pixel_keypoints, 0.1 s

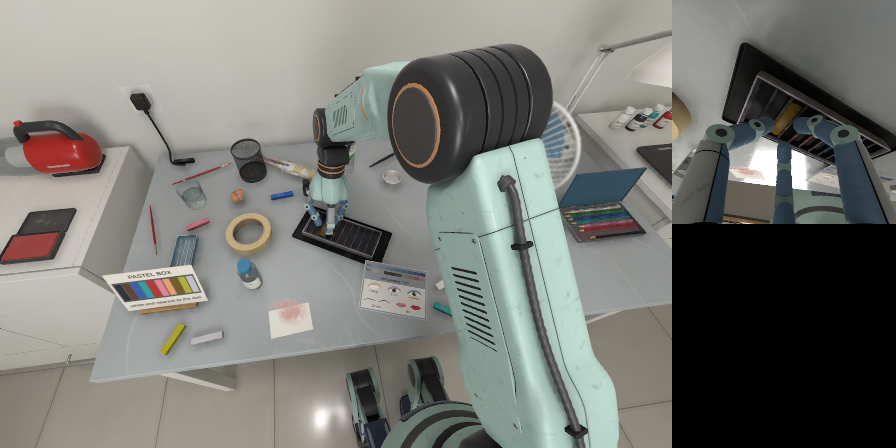R -23 0 729, -8 76 64, 92 30 -24, 27, tips 0 -22 146, 18 11 146, -19 11 146. Base. Head -10 56. Camera 635, 0 -56 -83

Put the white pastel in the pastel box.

R493438500481493501500503498t500499500i501501500m499501500 B500500500
